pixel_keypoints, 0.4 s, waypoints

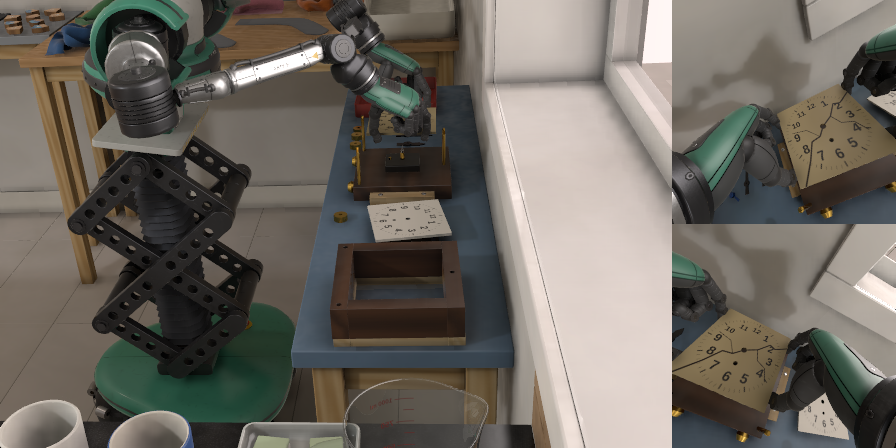R 120 -162 1532, 9 74 66, 99 -2 -12, 47, tips 14 4 123, 15 90 124, 7 44 74, -10 40 66, -21 39 59. L 132 -224 1652, 5 97 25, -99 2 10, 47, tips 11 -5 123, 15 -90 123, 6 -44 74, -10 -41 66, -21 -38 59. Base. Camera 1552, -7 -88 -47

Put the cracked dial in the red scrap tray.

R561280510546363509580362510t501500501i503500500m500501499r500500500l500500500 L563235503548328503579326502t502500500i504502501m500500499r500500500l501500500 B500499500
